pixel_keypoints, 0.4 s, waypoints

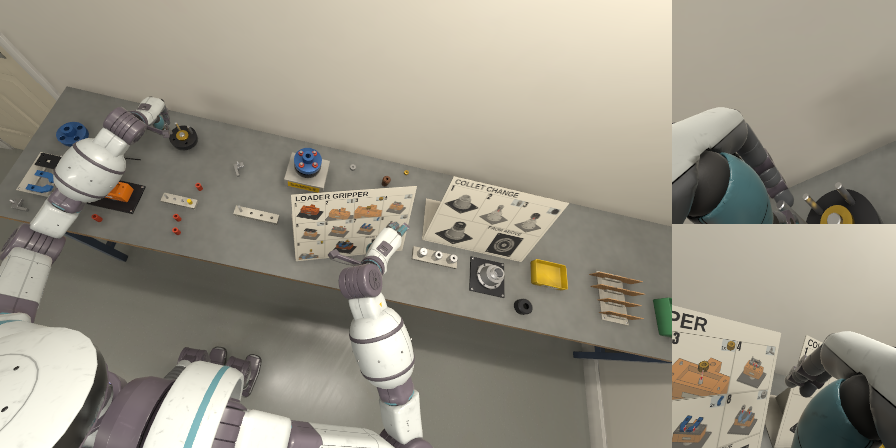R 148 62 988, 12 10 99, 67 -74 -1, 119, tips 21 -14 152, 30 130 154, 6 130 155. L -626 -367 1151, -16 14 98, -1 99 -15, 0, tips 21 -45 153, 24 -70 155, 9 -55 79. Base. Camera 1169, 11 -35 -93

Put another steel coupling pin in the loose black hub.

R547526500t500500500i500500500m500500500 L319333539332363534332351535t502491497i501508497m500500500 B500500500
